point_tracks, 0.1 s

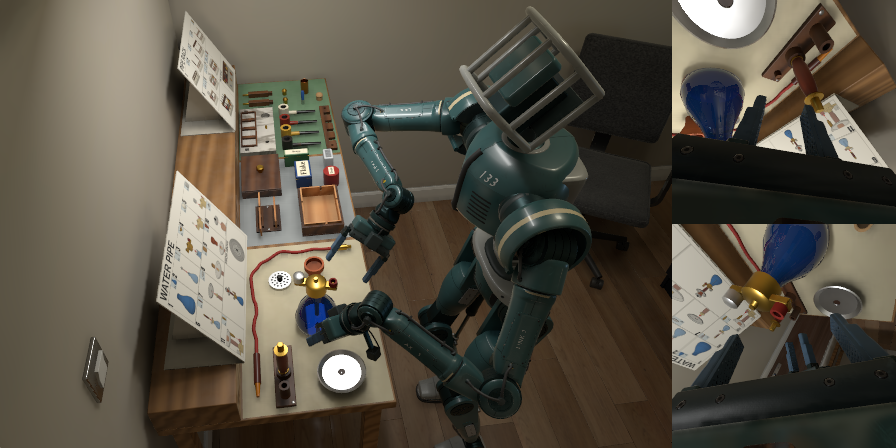R 31 106 1399, -57 80 20, 81 51 28, 102. L -38 268 1325, -58 43 69, -73 11 -68, 41. Base. Camera 1291, 0 -70 -71
0: (375.8, 227.4, 1.375)
1: (327.5, 253.8, 1.382)
2: (367.2, 277.6, 1.417)
10: (349.2, 321.1, 1.242)
11: (309.0, 340.5, 1.304)
12: (328.5, 333.9, 1.346)
base: (0.000, 0.000, 0.000)

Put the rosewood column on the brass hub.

0: (382.1, 232.5, 1.393)
1: (336.2, 260.4, 1.366)
2: (366.0, 278.1, 1.446)
10: (332.5, 315.6, 1.232)
11: (300.4, 343.9, 1.296)
12: (315.5, 327.9, 1.339)
